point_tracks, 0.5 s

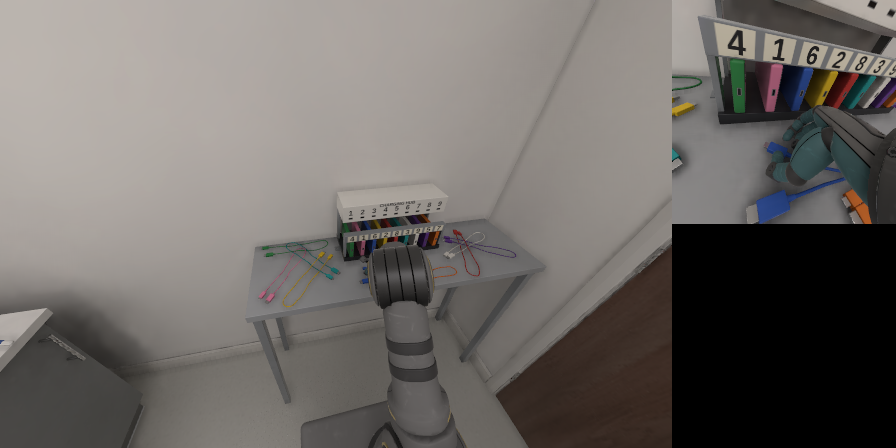R 118 168 848, -47 55 69, 46 -52 72, 10, tips 15 23 91, 14 56 92, 5 36 62. Base. Camera 1504, 0 -81 -59
0: (385.9, 252.9, 0.765)
1: (364.6, 270.0, 0.837)
2: (367.4, 264.7, 0.859)
3: (0.015, 0.023, 0.091)
4: (0.014, 0.056, 0.092)
5: (0.005, 0.036, 0.062)
base: (0.000, 0.000, 0.000)

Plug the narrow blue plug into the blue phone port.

0: (385.4, 255.4, 0.772)
1: (364.4, 272.1, 0.845)
2: (367.1, 266.8, 0.866)
3: (0.015, 0.025, 0.091)
4: (0.014, 0.054, 0.092)
